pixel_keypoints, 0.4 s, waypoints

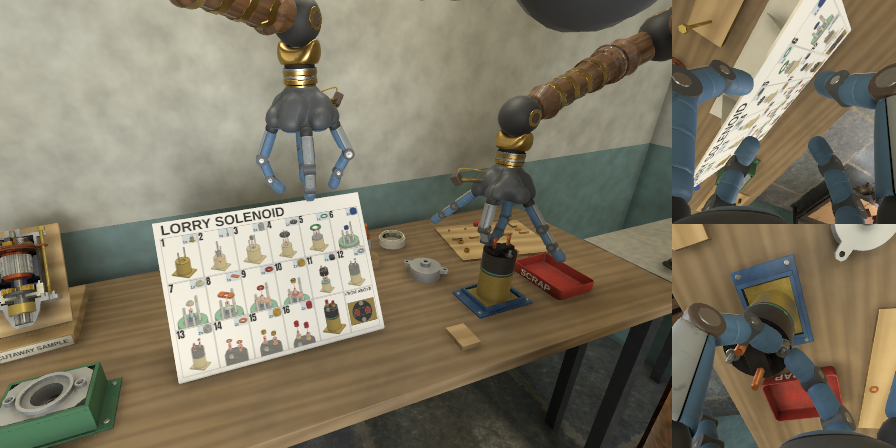R 359 42 886, -7 94 34, 66 -21 72, 11, tips 0 -16 163, 145 0 158, 0 14 164, -141 0 162. L -57 -81 751, 3 90 43, 99 -9 13, 83, tips 0 51 179, 52 0 179, 0 -51 178, -52 0 179. Base. Camera 569, -3 -90 -43

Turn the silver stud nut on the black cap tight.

R662453490650527508656525493t500509494i491500508m499488490r506500504 L466344500498434501443440500i499500500m500500500r500500500 B500500500
